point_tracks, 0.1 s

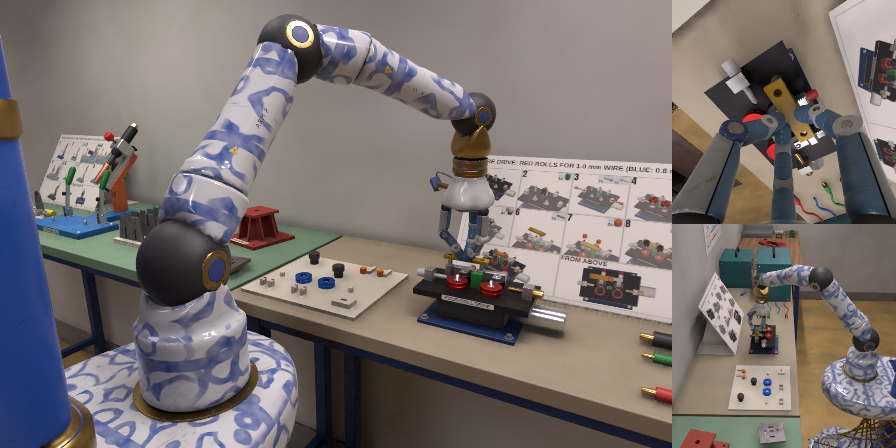R 241 53 868, 3 95 32, 100 -2 -4, 8, tips 0 -7 146, 18 11 147, -7 3 147. Base. Camera 389, -2 -97 -26
0: (467.6, 189.1, 0.830)
1: (456.6, 251.7, 0.869)
2: (471.5, 251.5, 0.867)
3: (0.000, -0.007, 0.146)
4: (0.018, 0.011, 0.147)
5: (-0.007, 0.003, 0.147)
base: (0.000, 0.000, 0.000)

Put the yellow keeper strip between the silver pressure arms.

0: (467.5, 192.0, 0.831)
1: (458.5, 254.4, 0.870)
2: (469.3, 254.2, 0.869)
3: (0.000, -0.001, 0.143)
4: (0.009, 0.005, 0.143)
5: (0.002, -0.001, 0.141)
